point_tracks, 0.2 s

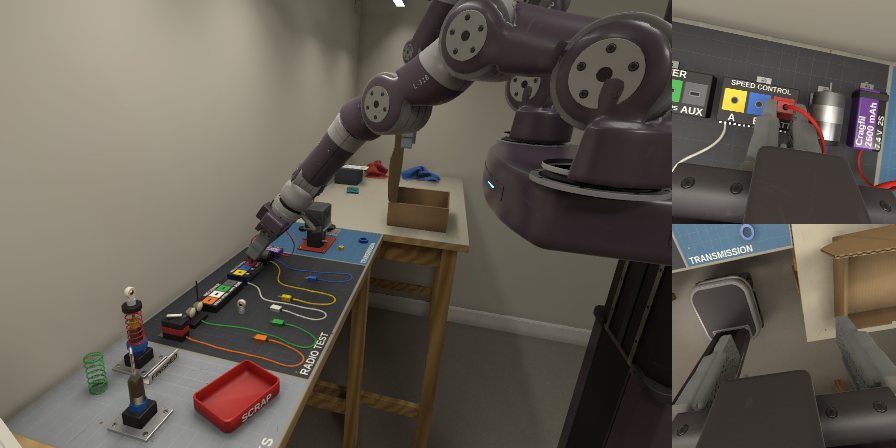R 200 -228 1078, -5 94 33, 27 -31 91, 94. L -186 62 911, -59 70 41, 27 -30 91, 15. Base. Camera 1281, 4 -94 -33
0: (412.7, 94.5, 1.038)
1: (405.5, 142.9, 1.026)
2: (409.7, 138.0, 1.130)
10: (282.5, 213.2, 0.862)
11: (258.3, 247.1, 0.927)
12: (251.5, 252.6, 0.895)
base: (0.000, 0.000, 0.000)

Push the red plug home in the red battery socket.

0: (412.9, 94.5, 1.038)
1: (405.6, 142.9, 1.026)
2: (409.8, 138.0, 1.130)
10: (282.4, 214.7, 0.863)
11: (256.8, 249.5, 0.921)
12: (252.9, 252.7, 0.903)
